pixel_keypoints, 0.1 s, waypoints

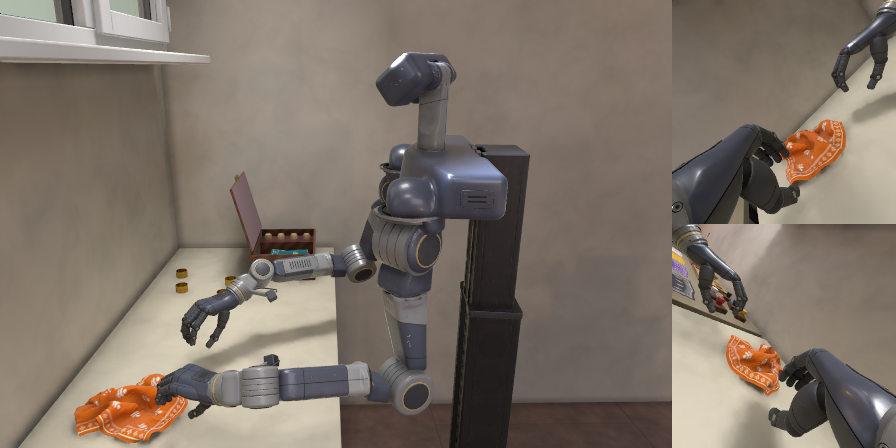R -338 294 1294, -37 92 -11, -59 -32 -74, 40, tips 14 20 125, 21 74 125, 4 74 125, -12 75 122, -28 77 109. L -311 364 1047, -48 73 48, 75 63 -21, 40, tips 15 -19 124, 21 -74 125, 4 -74 125, -12 -75 122, -27 -76 110. Base. Camera 1542, 0 -96 -29

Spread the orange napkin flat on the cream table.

R379621489368692488347683485t500500500i500500500m500500500r500500500l500500500 L358737485347804486326772485t500500500l500500500 B500500500
